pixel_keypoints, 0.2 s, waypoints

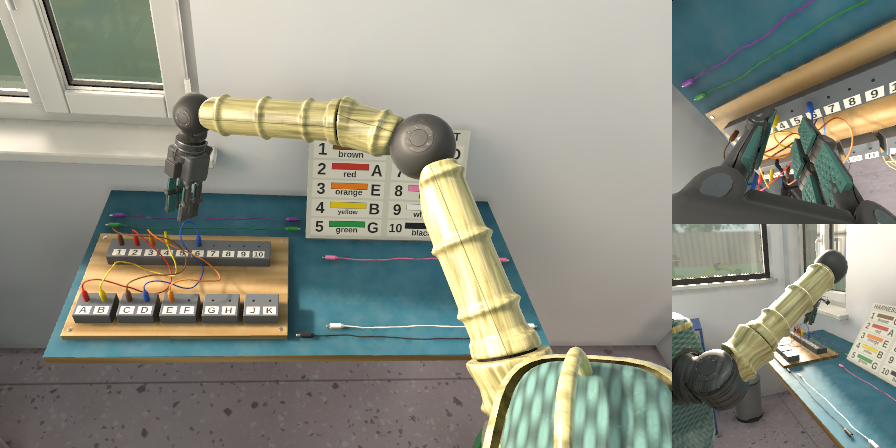R -357 -39 1126, -27 83 50, 77 49 -40, 32. Base. Camera 931, 10 -72 -69

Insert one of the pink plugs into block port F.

R378406492366465501378483495 B500500501
